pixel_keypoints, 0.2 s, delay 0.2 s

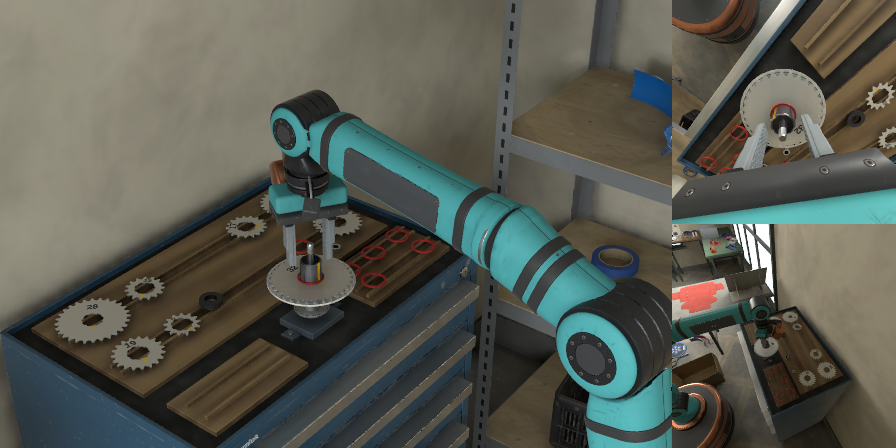R -41 45 1734, 1 85 53, -95 17 -26, 47. Camera 1073, -1 -85 -52

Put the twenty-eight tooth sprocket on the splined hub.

R428404475447494483410516473
